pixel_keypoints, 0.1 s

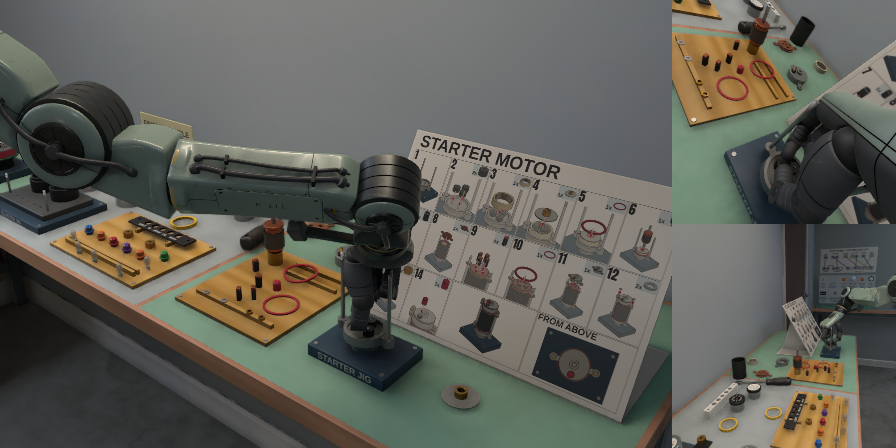R 32 133 950, -7 92 38, 10 -37 92, 0, tips 22 42 129, 24 69 131, 8 54 76, -13 52 67. Base. Camera 580, -1 -91 -42

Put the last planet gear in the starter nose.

R530524500521648503523639498t501507497i501494497m500499501r500500500 B500500500
